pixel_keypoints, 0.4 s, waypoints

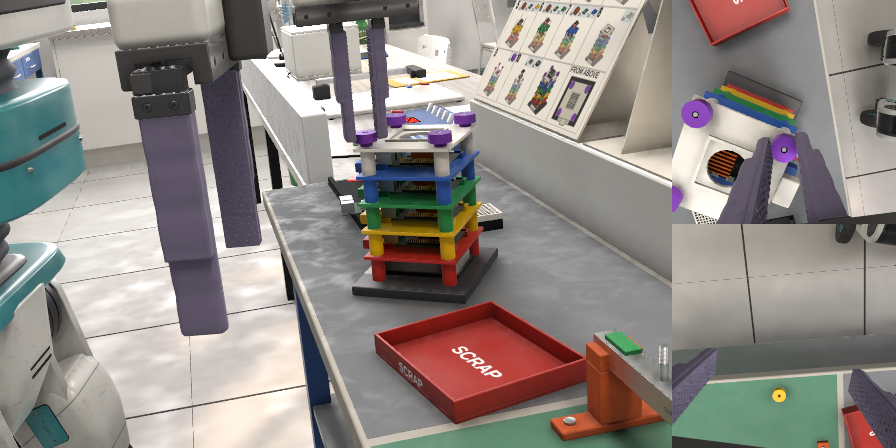R -68 25 508, 11 95 30, 4 -31 95, 128. L 32 -106 923, 10 95 30, -99 13 -9, 23. Base. Camera 379, -11 -95 -30

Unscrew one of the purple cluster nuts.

R358265500 L518190500507355516549355483 B500500500
